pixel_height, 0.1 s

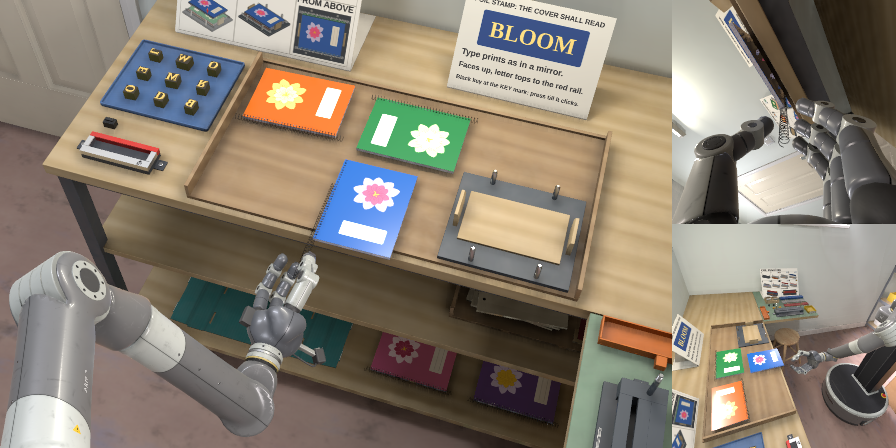R -77 1283 838, 30 0 96, -52 84 16, 27, tips 0 -26 176, 30 24 178, 0 24 178, -30 24 178. Base. Camera 1303, -1 81 59, 100 1 0

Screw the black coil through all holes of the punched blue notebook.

R300268019484501450501t500500500i500500500m500500500r500499499 B500500500
